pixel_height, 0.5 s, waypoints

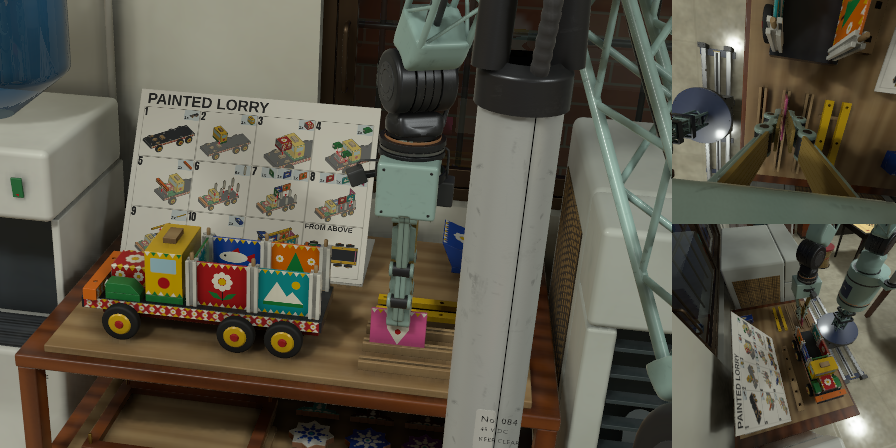R 120 671 1254, 0 100 0, 15 0 99, 10. Camera 756, 2 40 92, 100 -4 0

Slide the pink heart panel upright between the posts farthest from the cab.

R399304091500500500490
